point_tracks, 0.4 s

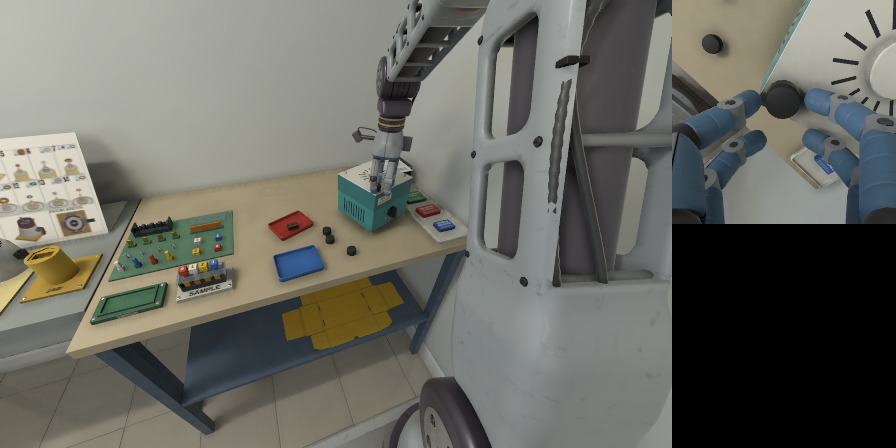R 126 -104 661, 0 78 63, 33 -59 73, 32, tips 19 -24 147, 18 24 147, -18 23 146, -18 -23 146. Base. Head -19 39. Camera 503, 0 -78 -63
0: (387.9, 140.2, 0.586)
1: (379.9, 189.0, 0.642)
2: (383.6, 179.7, 0.681)
3: (0.019, -0.024, 0.147)
4: (0.018, 0.024, 0.147)
5: (-0.018, 0.023, 0.146)
6: (-0.018, -0.023, 0.146)
base: (0.000, 0.000, 0.000)
head: (-0.334, 0.677)

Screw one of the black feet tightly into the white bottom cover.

0: (385.7, 137.6, 0.599)
1: (386.8, 185.1, 0.657)
2: (373.4, 177.5, 0.690)
3: (0.019, -0.024, 0.146)
4: (0.018, 0.025, 0.147)
